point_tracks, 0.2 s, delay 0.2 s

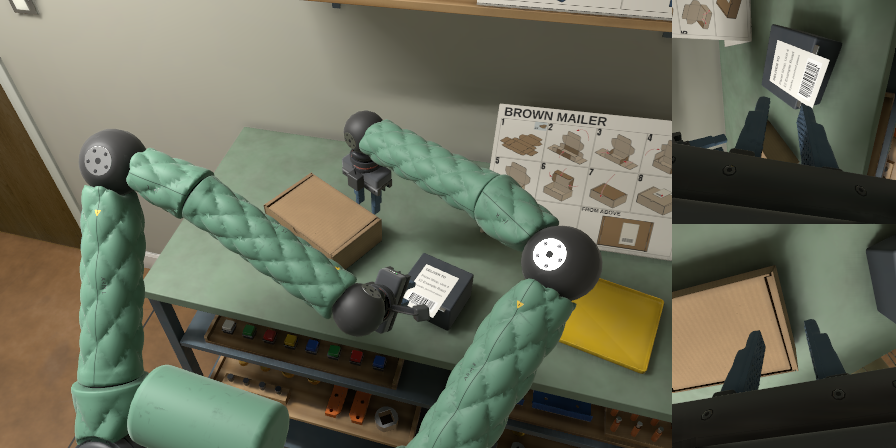R 75 -49 1419, 7 68 73, 69 49 -53, 40. L 137 135 1203, 48 -4 88, -31 93 21, 28. Base. Camera 2100, -7 -68 -73
0: (365.4, 163.1, 1.332)
1: (357.9, 196.0, 1.435)
2: (376.4, 208.3, 1.403)
10: (379.4, 300.9, 1.097)
11: (400.6, 302.9, 1.208)
12: (408.7, 280.6, 1.198)
base: (0.000, 0.000, 0.000)

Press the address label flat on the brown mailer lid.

0: (365.2, 163.3, 1.332)
1: (357.8, 196.2, 1.435)
2: (376.3, 208.5, 1.403)
10: (377.8, 320.3, 1.129)
11: (401.9, 311.3, 1.237)
12: (408.3, 290.5, 1.221)
